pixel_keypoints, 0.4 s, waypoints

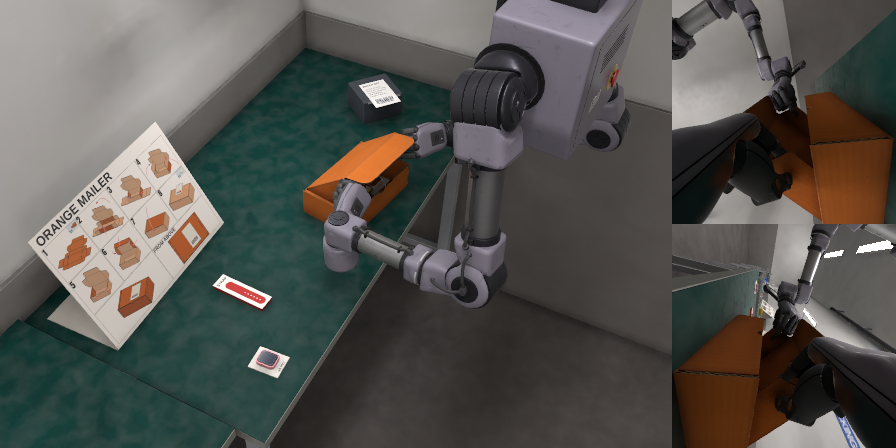R 138 -184 1907, -91 5 40, -36 34 -87, 0, tips 12 39 123, 21 52 124, 5 45 63, -12 43 56, -28 40 51. L 11 -73 1794, -44 -37 82, -75 65 -11, 0, tips 11 -38 122, 21 -50 124, 5 -45 63, -12 -43 55, -28 -40 51. Base. Camera 2112, 0 -70 -71

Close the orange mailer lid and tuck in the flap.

R602385504557391505553395501t499498500i500501500m500500500r500499500l500500500 L527486501500462502507454502t500501500i500499500m500500500r500500500l500500500 B500500500
